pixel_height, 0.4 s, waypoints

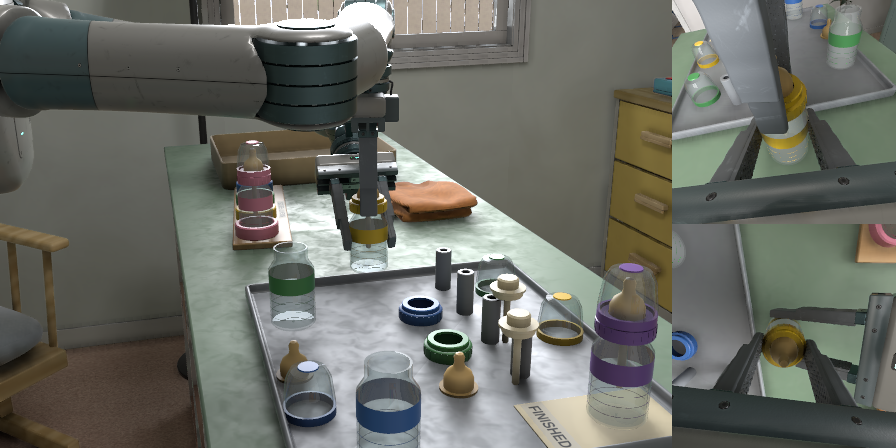R 41 335 1119, 0 100 0, 3 0 100, 55. L 41 391 1114, 12 50 -86, -99 0 -13, 55. Base. Camera 442, -1 31 95, 100 2 0

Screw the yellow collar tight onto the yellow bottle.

R368201107500619500497 L368238051500500500494 B500500500
